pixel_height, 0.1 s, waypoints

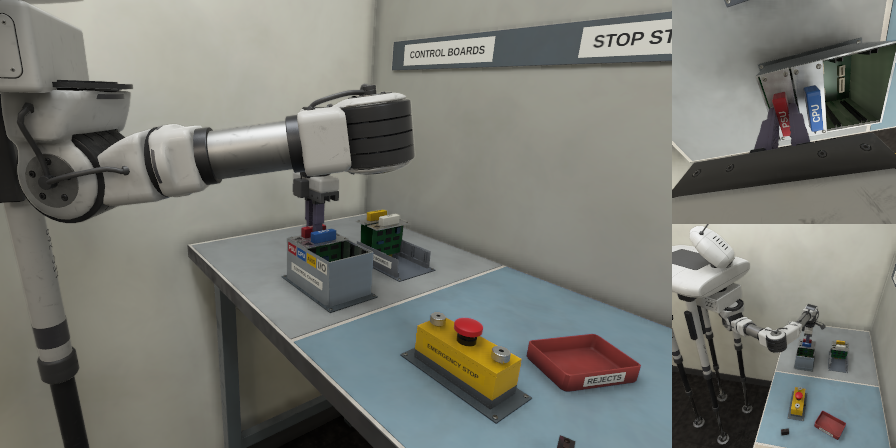R -38 284 869, 0 100 0, 58 0 -81, 15. Base. Camera 399, 1 30 95, 100 -3 0

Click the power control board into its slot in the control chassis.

R313229113501501501514 B500500500
